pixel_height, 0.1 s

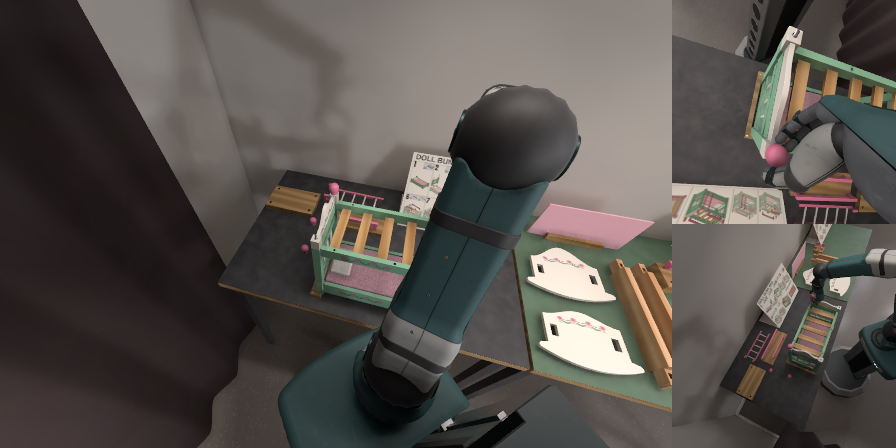R 340 551 513, 43 80 42, -57 60 -56, 33, tips 15 22 124, 21 71 125, 4 71 126. Base. Camera 895, 0 77 64, 100 0 0

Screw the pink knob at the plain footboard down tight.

R459209343499486500499t500500500i500500500m500500500 B500500500
